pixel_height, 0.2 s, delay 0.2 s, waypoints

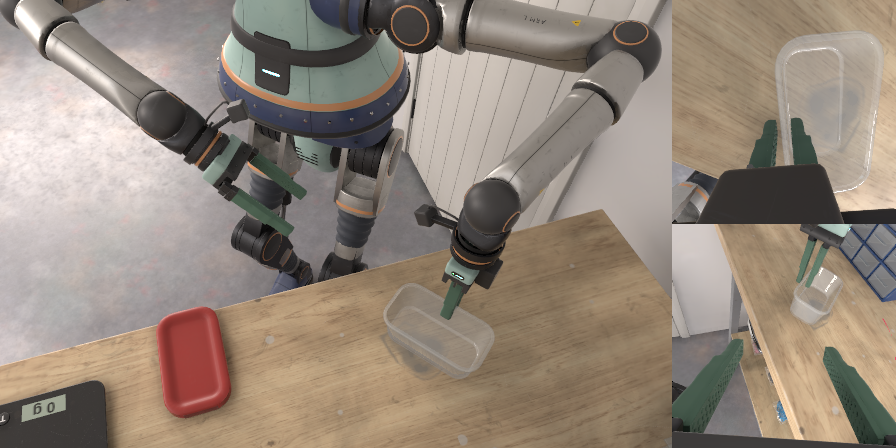R -68 653 521, 77 58 -27, -17 -22 -96, 80. L 178 753 407, -6 100 -7, -57 -9 -82, 13. Camera 807, 0 80 60, 100 0 0

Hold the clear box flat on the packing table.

R299217139 L450297075500500500487
